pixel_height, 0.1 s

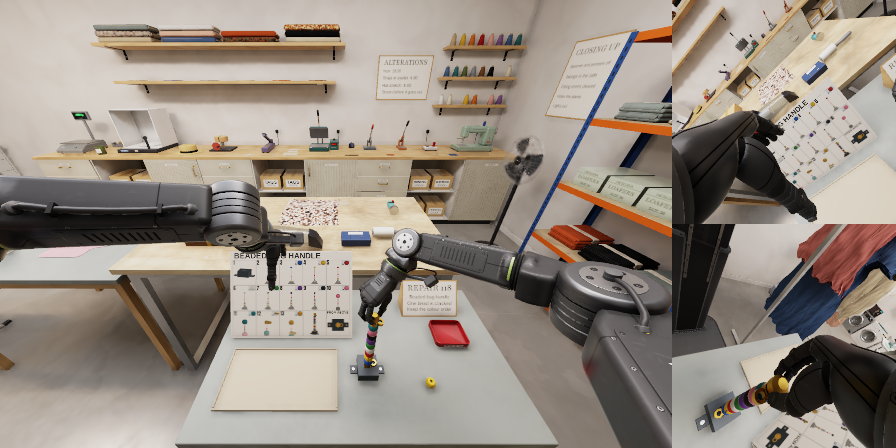R 97 484 366, 0 100 0, -87 0 -50, 18, tips 13 24 104, 20 55 105, 6 55 106, -9 36 47, -18 35 43. L -123 314 354, 0 100 0, 2 0 -100, 81, tips 13 10 103, 18 -89 104, 3 -90 105, -11 -90 102, -24 -88 86. Base. Camera 738, 0 51 86, 100 0 0

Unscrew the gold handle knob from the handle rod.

R373315257500466500485t500515495i499492498m500493498r500500500l500500500 L276267424500500500500 B500500500
